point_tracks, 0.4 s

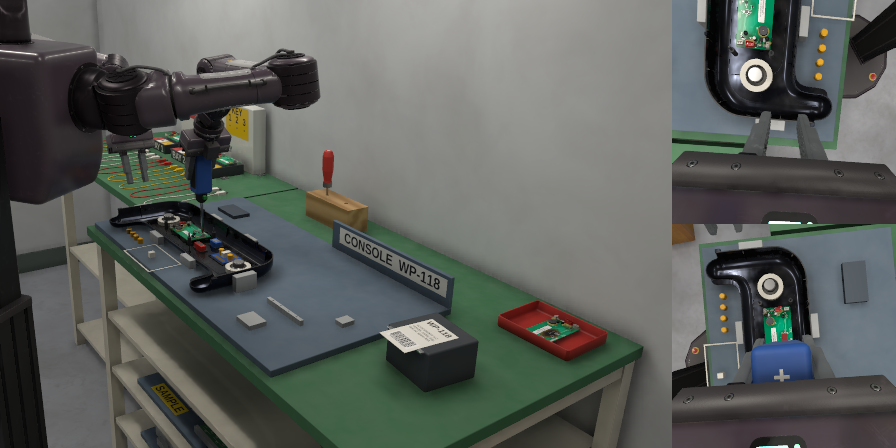R -333 -124 1704, -29 73 62, 80 -18 57, 42. L -514 -118 1821, 17 98 7, -80 18 -58, 30. Base. Camera 664, 4 -94 -34
0: (206.0, 131.8, 1.629)
1: (185.7, 173.5, 1.686)
2: (208.9, 170.1, 1.721)
10: (127.7, 131.5, 1.813)
11: (127.2, 178.8, 1.807)
12: (145.7, 176.1, 1.836)
base: (0.000, 0.000, 0.000)

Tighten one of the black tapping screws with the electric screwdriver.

0: (207.1, 130.9, 1.631)
1: (188.2, 172.4, 1.690)
2: (207.6, 169.5, 1.721)
10: (128.2, 131.6, 1.815)
11: (127.7, 178.9, 1.808)
12: (146.2, 176.2, 1.837)
